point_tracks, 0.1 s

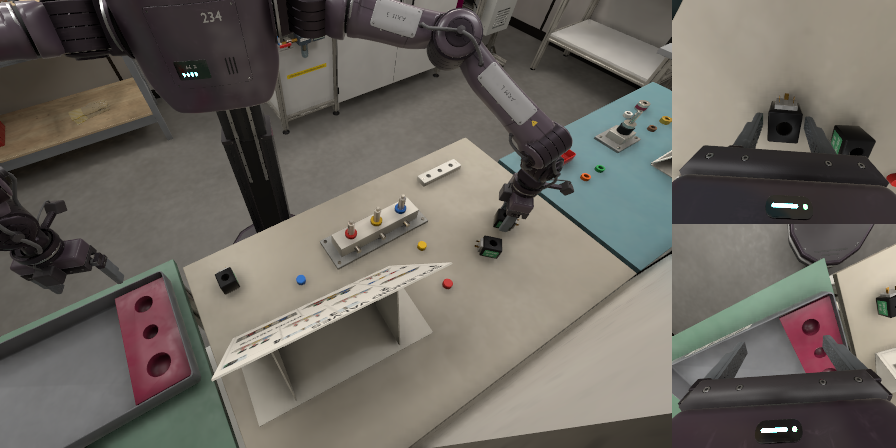R -516 121 686, 1 58 81, 98 -16 10, 110. L 469 -17 916, 2 58 81, -31 78 -55, 59. Base. Camera 1620, -2 -58 -81
0: (44.9, 251.9, 0.588)
1: (53.7, 286.8, 0.680)
2: (119.6, 275.9, 0.692)
10: (523.1, 188.2, 0.818)
11: (503.2, 228.1, 0.894)
12: (504.1, 206.4, 0.937)
base: (0.000, 0.000, 0.000)

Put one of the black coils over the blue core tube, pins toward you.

0: (44.7, 251.6, 0.588)
1: (53.6, 286.6, 0.680)
2: (119.5, 275.7, 0.692)
10: (522.7, 188.7, 0.820)
11: (503.0, 228.6, 0.896)
12: (503.9, 206.9, 0.939)
